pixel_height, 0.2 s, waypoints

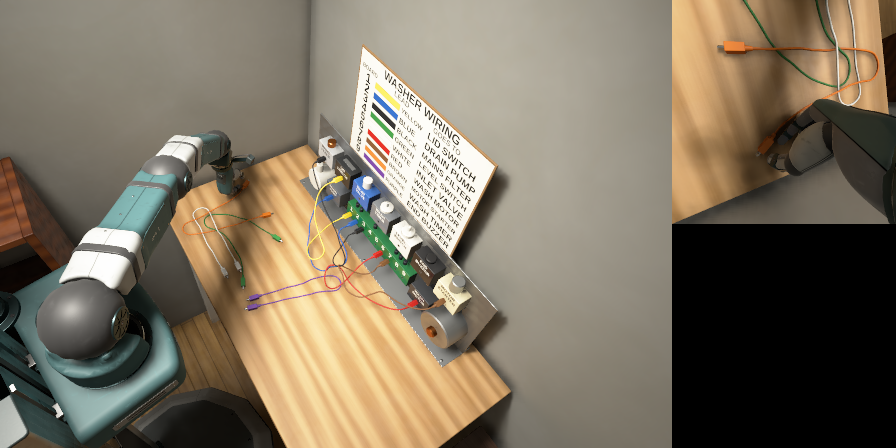R -239 1111 977, 28 69 67, -34 72 -60, 10, tips 16 29 124, 15 64 125, 7 45 72. Base. Camera 1134, 6 80 59, 100 -7 0

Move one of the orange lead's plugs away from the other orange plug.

R238180029500500500504t499497500i499506500m500500501 B500500500
